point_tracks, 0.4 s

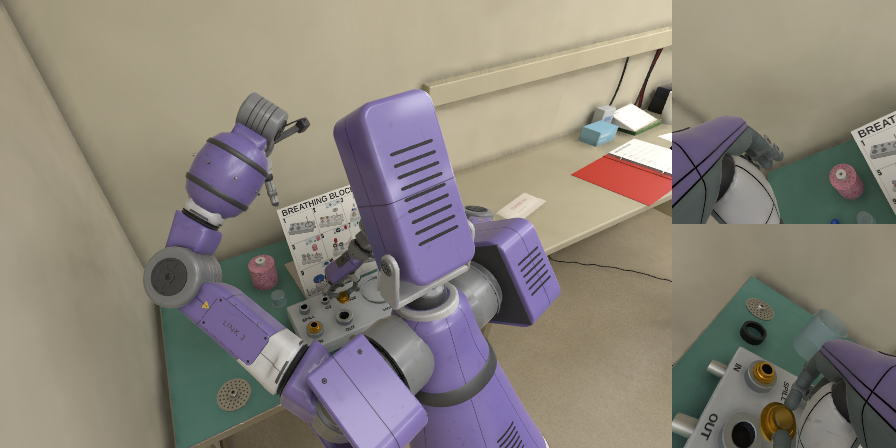R 18 198 1024, 8 79 61, -96 23 -18, 12, tips 17 28 107, 17 65 108, 6 45 62, -11 43 56. L -167 -74 820, 7 79 61, 64 43 -63, 96, tips 15 12 123, 21 -106 124, 4 -106 125, -13 -107 122. Base. Camera 910, -7 -79 -61
0: (338.5, 263.3, 0.950)
1: (347.1, 293.3, 1.027)
2: (335.9, 296.3, 1.021)
3: (0.017, 0.028, 0.107)
4: (0.017, 0.065, 0.108)
5: (0.006, 0.045, 0.062)
6: (-0.011, 0.043, 0.056)
10: (247.7, 139.0, 0.747)
11: (273.3, 199.8, 0.783)
12: (246.1, 180.0, 0.856)
13: (0.015, 0.012, 0.123)
14: (0.021, -0.106, 0.124)
15: (0.004, -0.106, 0.125)
16: (-0.013, -0.107, 0.122)
base: (0.000, 0.000, 0.000)

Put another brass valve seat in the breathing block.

0: (338.6, 272.7, 0.957)
1: (345.1, 302.4, 1.032)
2: (338.2, 304.2, 1.029)
3: (0.018, 0.034, 0.104)
4: (0.019, 0.058, 0.105)
10: (247.6, 139.0, 0.747)
11: (273.3, 199.7, 0.784)
12: (246.1, 180.0, 0.857)
